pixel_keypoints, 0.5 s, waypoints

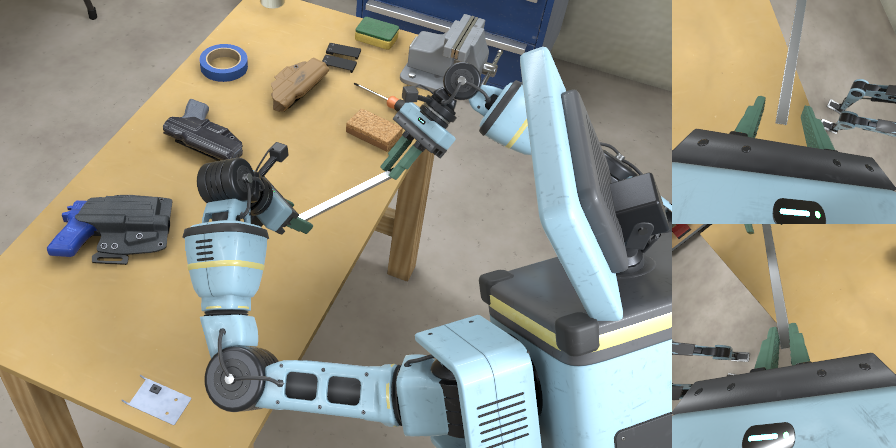R 106 -104 1609, -61 76 20, -59 -61 53, 15. L -72 -14 1517, 49 26 83, 58 62 -53, 51. Camera 1263, 4 -67 -75

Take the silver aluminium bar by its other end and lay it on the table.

R589350502551428506546418501 L403451474
